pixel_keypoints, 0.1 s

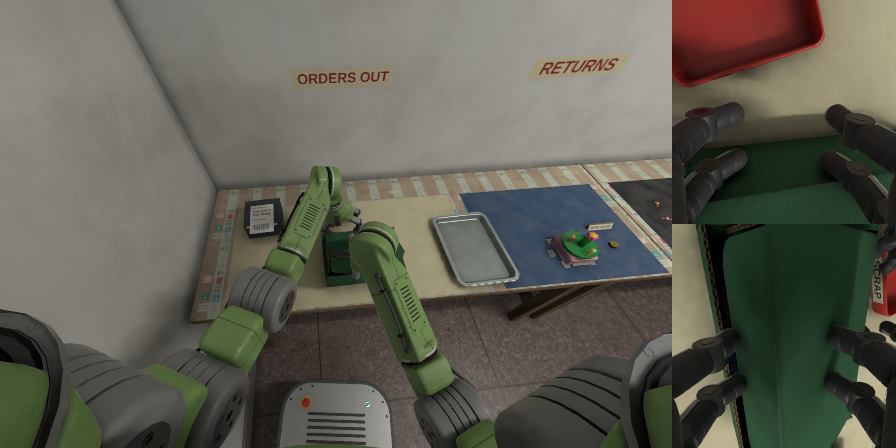R 63 92 745, -4 20 98, -10 -98 19, 57, tips 18 -36 147, 18 37 147, -18 37 146, -18 -36 147. L 25 9 866, 21 44 87, 97 -19 -14, 55, tips 19 35 147, 18 -35 147, -18 -35 146, -18 35 146. Base. Camera 1570, 0 -59 -81

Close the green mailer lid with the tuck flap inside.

R526535517523569504519534514t500501500i500498500m500498500r500502500 L499476500520499499495507501t500500500m500499501r500500500 B500500500
